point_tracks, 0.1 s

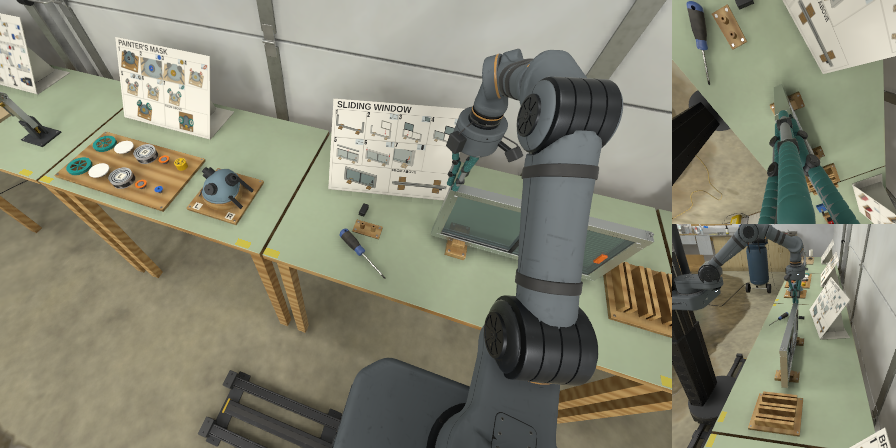R 310 -106 844, 0 56 83, 3 -83 56, 8. Base. Camera 880, 0 -57 -82
0: (470.1, 147.1, 0.745)
1: (455.3, 186.3, 0.836)
2: (453.4, 178.0, 0.852)
base: (0.000, 0.000, 0.000)

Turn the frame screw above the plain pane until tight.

0: (469.5, 147.3, 0.745)
1: (452.7, 184.9, 0.839)
2: (455.3, 179.9, 0.848)
